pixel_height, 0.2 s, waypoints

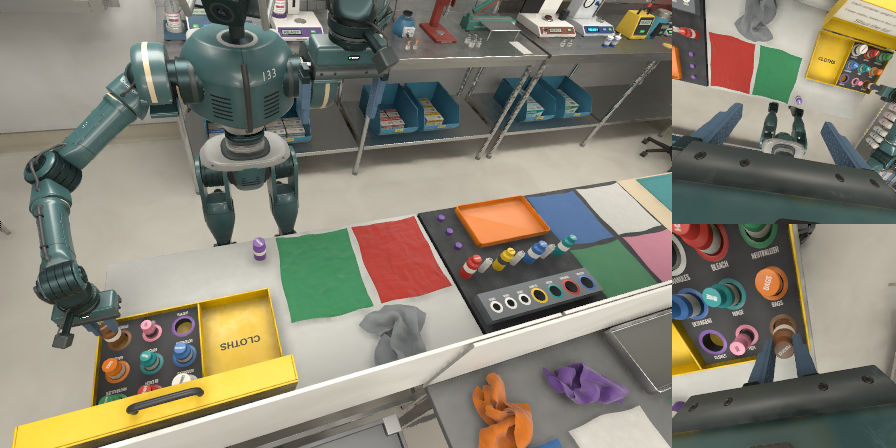R -433 844 317, 1 100 -4, -95 0 -30, 24. L 48 342 521, 0 100 0, -95 0 -30, 110. Base. Camera 961, 10 77 63, 99 -13 0

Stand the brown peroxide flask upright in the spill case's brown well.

R106327116500500500496 L338112619 B500500500
